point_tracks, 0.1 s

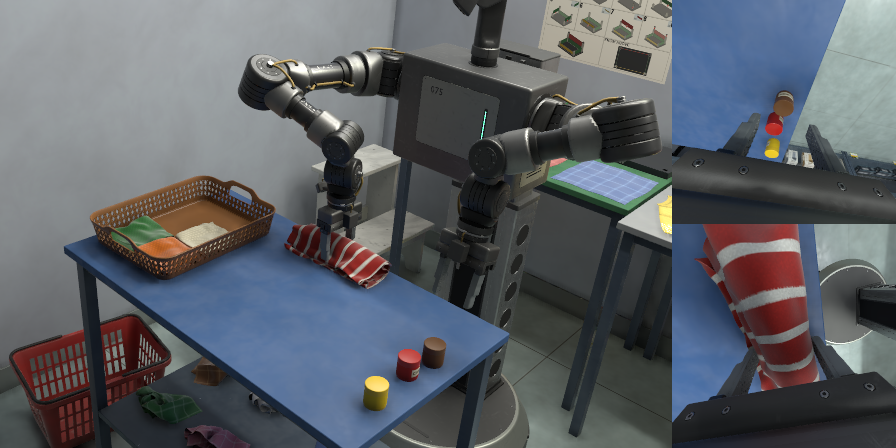R 3 62 1850, -7 89 46, 68 -30 67, 75. L 231 138 1492, -25 93 28, 72 37 -58, 64. Base. Camera 947, 7 -88 -47
0: (339.6, 204.1, 1.795)
1: (322.8, 254.5, 1.819)
2: (349.2, 242.1, 1.882)
10: (470.3, 236.7, 1.459)
11: (470.0, 302.2, 1.467)
12: (435.1, 284.1, 1.517)
base: (0.000, 0.000, 0.000)

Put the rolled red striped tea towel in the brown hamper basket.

0: (339.5, 204.2, 1.795)
1: (328.5, 251.9, 1.832)
2: (343.8, 244.8, 1.869)
10: (470.3, 236.7, 1.459)
11: (470.1, 302.2, 1.467)
12: (435.1, 284.1, 1.517)
